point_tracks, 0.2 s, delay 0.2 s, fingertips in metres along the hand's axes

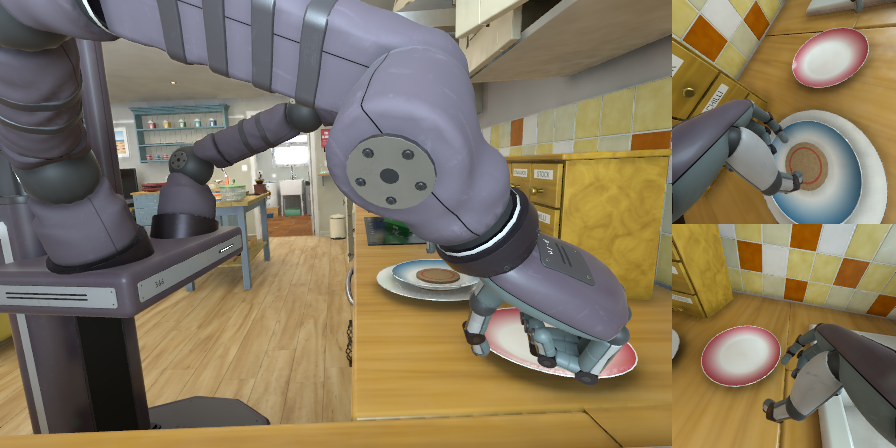R 177 115 320, 13 79 60, 98 0 -21, 38, tips 15 5 139, 15 80 141, 7 35 80, -9 33 70, -22 32 63. L 205 51 622, -17 94 29, -84 -29 47, 29, tips 14 -10 140, 16 -74 141, 7 -35 80, -9 -32 70, -22 -32 63. Camera 231, -4 -98 -17
0: (557.0, 251.2, 0.248)
1: (491.0, 344.2, 0.327)
2: (558.6, 348.5, 0.314)
3 thumb: (0.015, 0.005, 0.139)
4 index: (0.015, 0.080, 0.141)
5 middle: (0.007, 0.035, 0.080)
6 ring: (-0.009, 0.033, 0.070)
7 little: (-0.022, 0.032, 0.063)
10: (466.5, 186.8, 0.588)
11: (435.1, 246.9, 0.634)
12: (461.8, 255.7, 0.611)
13 thumb: (0.014, -0.010, 0.140)
14 index: (0.016, -0.074, 0.141)
15 middle: (0.007, -0.035, 0.080)
16 ring: (-0.009, -0.032, 0.070)
17 little: (-0.022, -0.032, 0.063)

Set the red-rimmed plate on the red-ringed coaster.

0: (560.6, 252.0, 0.247)
1: (493.3, 345.0, 0.326)
2: (561.6, 349.5, 0.313)
3 thumb: (0.015, 0.004, 0.139)
5 middle: (0.007, 0.034, 0.080)
7 little: (-0.022, 0.031, 0.063)
10: (468.2, 180.4, 0.583)
11: (434.6, 241.7, 0.627)
12: (467.1, 251.4, 0.601)
13 thumb: (0.014, -0.004, 0.140)
14 index: (0.015, -0.080, 0.141)
17 little: (-0.022, -0.032, 0.062)
